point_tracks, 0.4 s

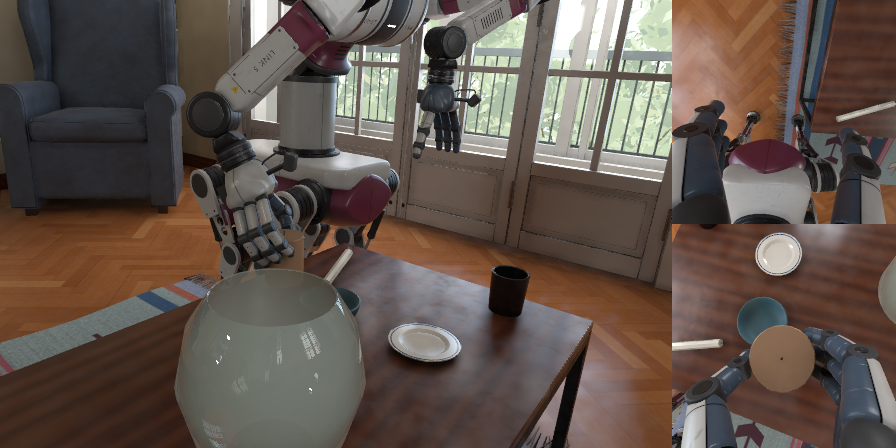R -87 36 814, 44 89 14, -28 29 -92, 58, tips 0 -40 145, 23 30 146, 0 36 147, -23 32 147. L 229 -177 1165, -5 95 30, -63 21 -75, 126, tips 0 76 145, 23 -74 147, 0 -74 147, -23 -74 147. Camera 424, 5 -95 -31
0: (247.4, 179.1, 0.797)
1: (290.3, 237.3, 0.850)
2: (272.3, 252.9, 0.778)
3: (0.000, -0.040, 0.145)
4: (0.023, 0.030, 0.146)
5: (0.000, 0.036, 0.147)
6: (-0.023, 0.032, 0.147)
10: (438.2, 94.8, 1.128)
11: (417.1, 150.6, 1.110)
12: (446.8, 144.6, 1.220)
13: (0.000, 0.076, 0.145)
14: (0.023, -0.074, 0.147)
15: (0.000, -0.074, 0.147)
16: (-0.023, -0.074, 0.147)

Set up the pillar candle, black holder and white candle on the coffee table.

0: (277.2, 190.6, 0.819)
1: (315.9, 248.0, 0.866)
2: (303.7, 261.0, 0.808)
3: (0.000, -0.027, 0.143)
4: (0.023, 0.024, 0.145)
5: (0.000, 0.028, 0.146)
6: (-0.023, 0.025, 0.146)
10: (438.2, 94.8, 1.128)
11: (417.0, 150.6, 1.110)
12: (446.8, 144.6, 1.220)
